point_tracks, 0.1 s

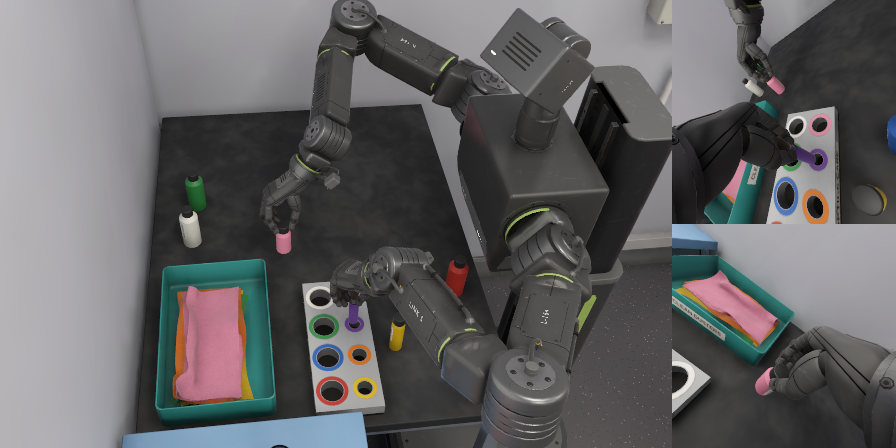R -105 4 1345, 2 81 58, -98 13 -16, 16, tips 12 23 105, 18 52 105, 3 52 106, -11 46 102, -23 48 91. L 34 131 1230, -3 68 73, 71 53 -47, 6, tips 12 -29 105, 18 -48 106, 4 -48 105, -11 -42 102, -23 -43 92. Base. Camera 1107, 3 -68 -73
0: (277.7, 173.0, 1.275)
1: (290.7, 223.9, 1.348)
2: (272.5, 226.4, 1.342)
3: (0.012, 0.023, 0.105)
4: (0.018, 0.052, 0.105)
5: (0.003, 0.052, 0.106)
6: (-0.011, 0.046, 0.102)
7: (-0.023, 0.048, 0.091)
10: (357.4, 252.6, 1.142)
11: (359.2, 300.2, 1.224)
12: (348.6, 291.6, 1.236)
13: (0.012, -0.029, 0.105)
14: (0.018, -0.048, 0.106)
15: (0.004, -0.048, 0.105)
16: (-0.011, -0.042, 0.102)
17: (-0.023, -0.043, 0.092)
base: (0.000, 0.000, 0.000)

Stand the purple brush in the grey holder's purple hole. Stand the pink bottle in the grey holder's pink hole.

0: (284.2, 174.1, 1.276)
1: (293.6, 225.2, 1.348)
2: (283.0, 227.0, 1.344)
3: (0.013, 0.033, 0.102)
4: (0.018, 0.046, 0.103)
5: (0.003, 0.048, 0.104)
6: (-0.011, 0.047, 0.102)
7: (-0.023, 0.048, 0.092)
10: (359.1, 252.4, 1.144)
11: (360.0, 298.9, 1.227)
12: (352.3, 292.3, 1.237)
13: (0.015, -0.043, 0.101)
14: (0.017, -0.036, 0.101)
15: (0.003, -0.045, 0.104)
17: (-0.023, -0.042, 0.091)
base: (0.000, 0.000, 0.001)
